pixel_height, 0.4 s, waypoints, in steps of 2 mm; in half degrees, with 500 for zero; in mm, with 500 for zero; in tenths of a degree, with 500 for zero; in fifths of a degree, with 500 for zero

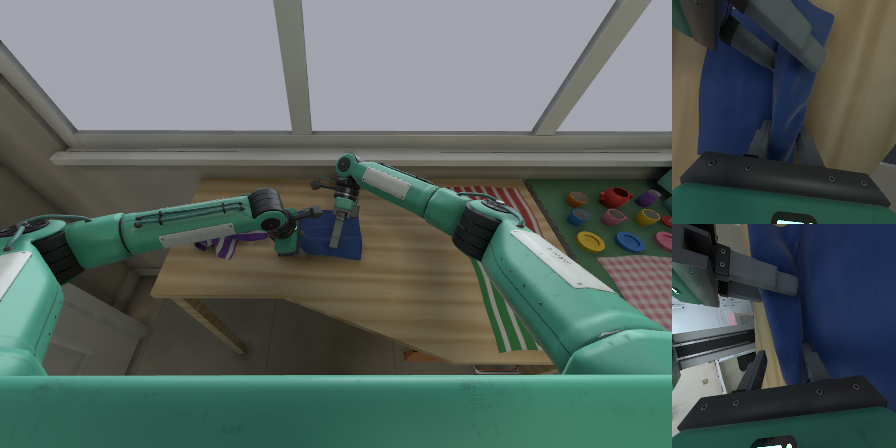R -5 618 416, -24 62 -75, 0 77 64, 51. L -93 633 411, 26 95 17, 2 17 -99, 37. Base. Head 0 52. Camera 1395, 0 79 61, 100 0 0

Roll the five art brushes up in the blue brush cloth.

R333241389502500500503 L302245381500500500499 B500500500
